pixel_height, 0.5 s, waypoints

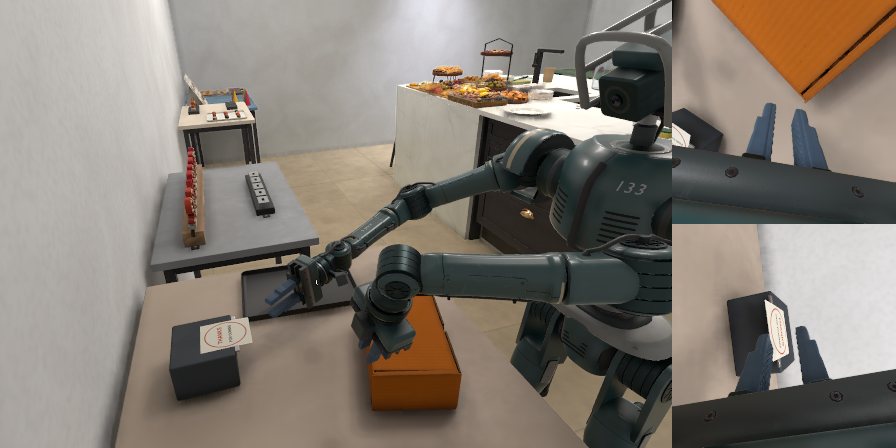R -149 542 726, -67 14 -73, -10 -99 -10, 25. L 43 511 555, -17 94 30, 46 35 -82, 18. Base. Camera 657, -1 44 90, 100 3 0

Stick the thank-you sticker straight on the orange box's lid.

R259317090497500503500 L369348147 B500500500
